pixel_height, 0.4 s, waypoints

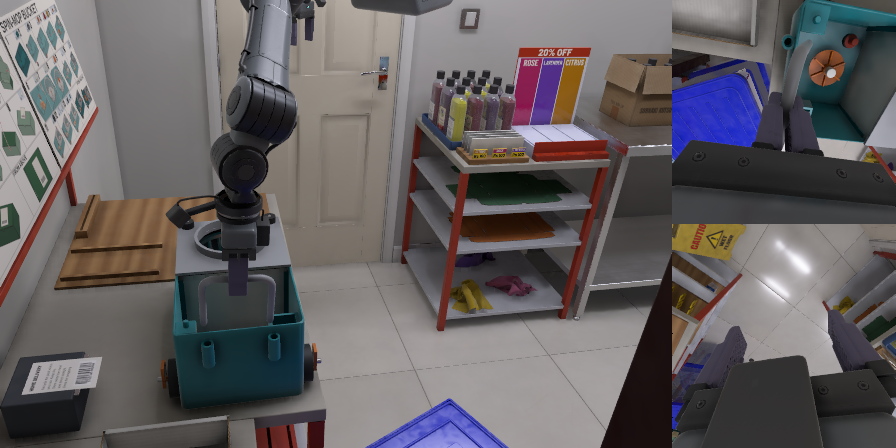R -104 407 2065, 0 100 0, 48 0 88, 94. L -134 528 760, -5 100 0, -17 -1 99, 10. Base. Camera 795, 2 48 88, 100 -4 0

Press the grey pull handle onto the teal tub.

R300038388 L238287259499500501490 B500500500
